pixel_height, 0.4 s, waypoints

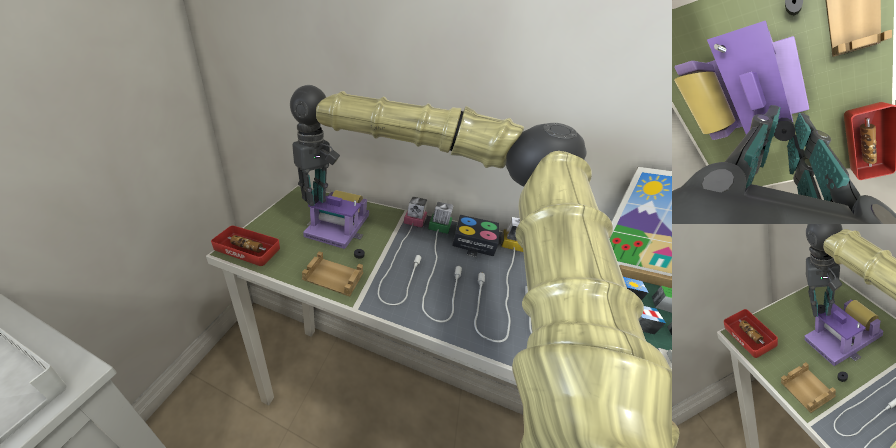R -61 380 706, 0 100 0, -84 0 -54, 23. Base. Head -25 34. Camera 496, 0 56 83, 100 0 0

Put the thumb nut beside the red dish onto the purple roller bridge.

R312194116500586500478 E500500
